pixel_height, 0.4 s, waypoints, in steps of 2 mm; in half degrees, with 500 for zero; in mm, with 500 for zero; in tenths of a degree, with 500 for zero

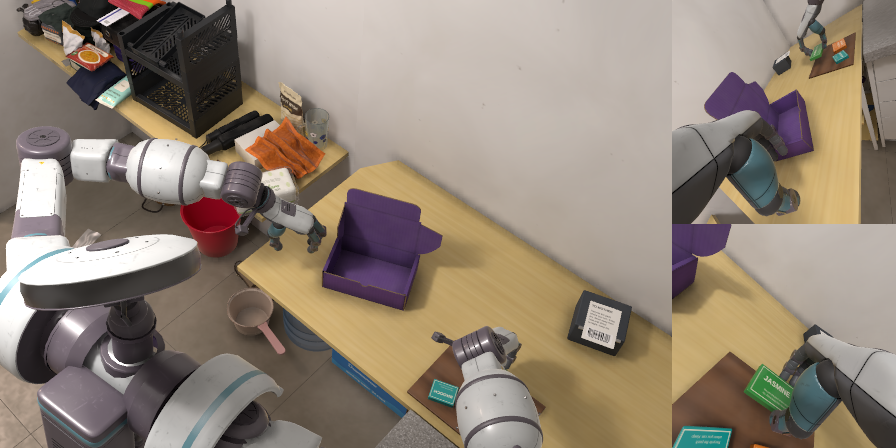R 403 1515 821, 9 99 -9, 66 0 75, 50, tips 22 22 153, 30 93 154, 6 93 154. L -59 1465 1132, 0 99 10, -100 0 -2, 60, tips 22 -17 153, 30 -98 154, 6 -98 154. Base. Camera 2486, 2 77 63, 100 -3 0

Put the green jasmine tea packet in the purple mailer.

R483345499500469500485t500509499i500495499m500495499 L294244510500500500499t500500500i500500500m500500500 B500500500
